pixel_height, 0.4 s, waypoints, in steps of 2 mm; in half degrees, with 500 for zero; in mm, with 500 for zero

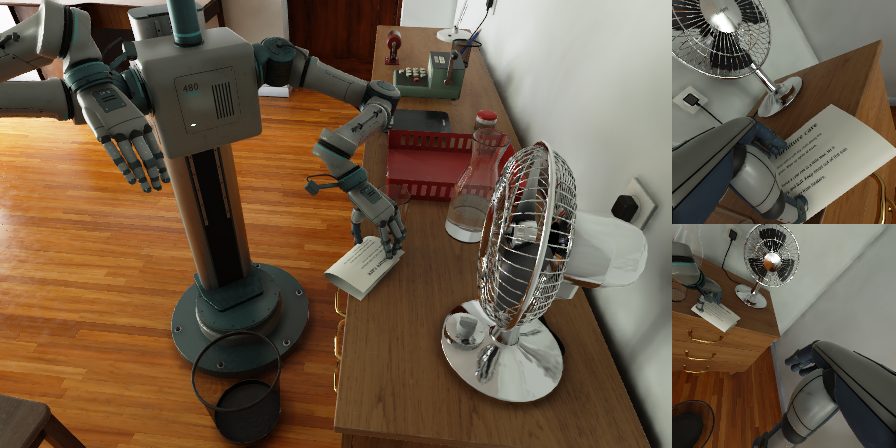R -316 396 604, 0 100 0, 73 0 -68, 93, tips 15 -10 122, 21 103 119, 4 105 123, -13 105 119, -28 101 98. L 90 629 661, 9 99 -9, -76 13 63, 67, tips 15 -6 122, 21 -89 123, 4 -89 123, -13 -89 119, -28 -90 104. Camera 1429, 1 65 76, 100 -1 0

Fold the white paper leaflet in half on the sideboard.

L374246398500500500501t500500500i500500500m500500500r500500500l500500500
